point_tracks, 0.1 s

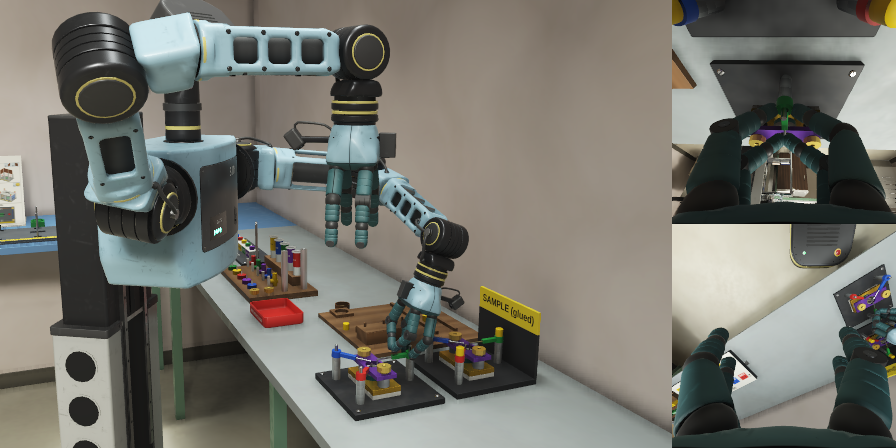R 23 3 911, -1 98 20, 16 -20 97, 112, tips 19 -66 131, 19 66 131, -19 66 131, -19 -66 131. L 124 232 1305, -35 93 8, 37 22 -90, 11, tips 18 14 131, 19 -13 131, -19 -6 128, -19 6 128. Base. Camera 566, 1 -98 -20
0: (353.5, 133.2, 0.887)
1: (345.0, 236.1, 0.848)
2: (358.8, 215.8, 0.975)
3: (0.019, -0.066, 0.131)
4: (0.019, 0.066, 0.131)
5: (-0.019, 0.066, 0.131)
6: (-0.019, -0.066, 0.131)
10: (424.0, 287.4, 1.295)
11: (404.8, 349.8, 1.291)
12: (397.2, 343.5, 1.319)
13: (0.018, 0.014, 0.131)
14: (0.019, -0.013, 0.131)
15: (-0.019, -0.006, 0.128)
16: (-0.019, 0.006, 0.128)
base: (0.000, 0.000, 0.000)

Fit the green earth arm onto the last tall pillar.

0: (353.6, 133.1, 0.887)
1: (345.1, 236.0, 0.848)
2: (358.8, 215.6, 0.975)
10: (424.0, 287.7, 1.295)
11: (404.4, 349.8, 1.292)
12: (397.6, 344.1, 1.318)
13: (0.018, 0.015, 0.131)
14: (0.019, -0.014, 0.131)
15: (-0.019, -0.007, 0.128)
16: (-0.019, 0.007, 0.128)
